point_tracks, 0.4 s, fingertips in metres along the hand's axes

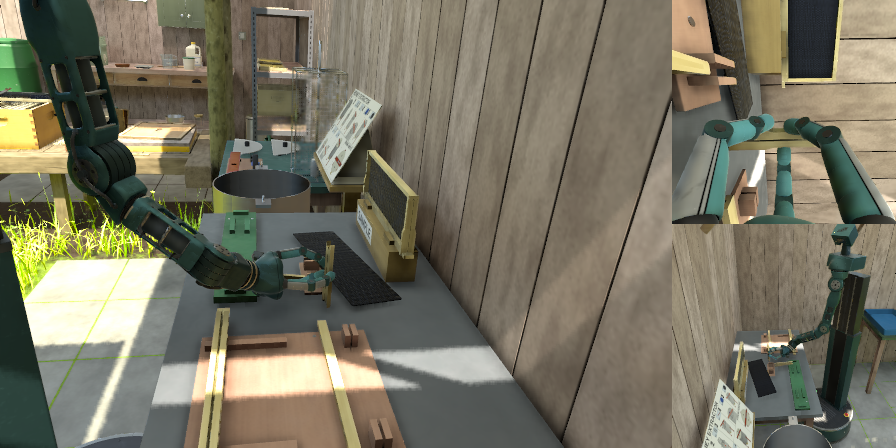R -28 95 1004, 94 -10 33, 21 -60 -77, 26, tips 0 -22 151, 7 4 152, -29 16 153. Base. Camera 554, 5 -92 -38
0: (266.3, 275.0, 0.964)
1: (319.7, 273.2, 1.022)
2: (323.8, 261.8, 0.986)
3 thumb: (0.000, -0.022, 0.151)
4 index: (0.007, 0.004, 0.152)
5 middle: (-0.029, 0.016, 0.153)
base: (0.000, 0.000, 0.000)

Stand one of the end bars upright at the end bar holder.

0: (266.2, 278.9, 0.967)
1: (320.2, 274.3, 1.018)
2: (322.8, 266.7, 0.994)
4 index: (0.004, 0.002, 0.150)
5 middle: (-0.023, 0.013, 0.151)
